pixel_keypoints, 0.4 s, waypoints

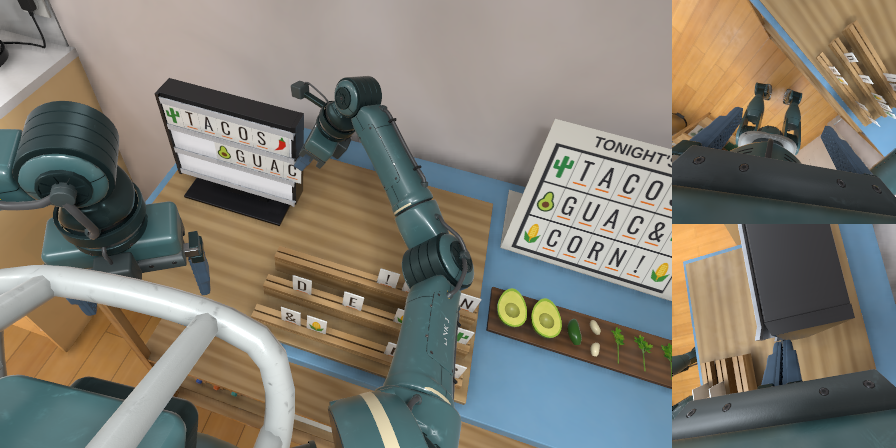R -67 -122 886, -49 41 77, 30 -75 59, 1. L -208 75 494, -6 60 80, 97 -15 19, 110. Base. Camera 832, 7 -60 -80

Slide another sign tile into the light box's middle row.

R495354500463416495468397505 L276504500 B500500500
